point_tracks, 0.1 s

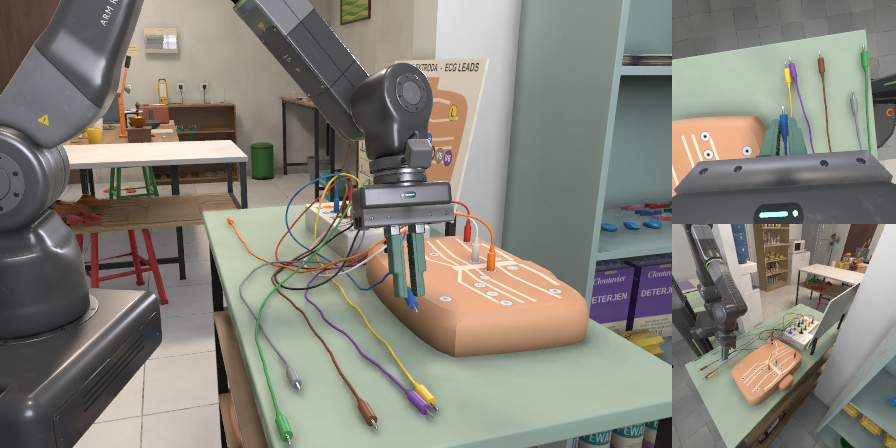R 86 74 666, 8 100 -5, -97 6 -23, 11. Camera 342, 0 -96 -26
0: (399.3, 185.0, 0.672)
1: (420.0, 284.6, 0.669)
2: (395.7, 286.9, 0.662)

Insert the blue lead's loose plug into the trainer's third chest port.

0: (410.8, 150.7, 0.653)
1: (418.0, 251.3, 0.676)
2: (401.7, 252.3, 0.672)
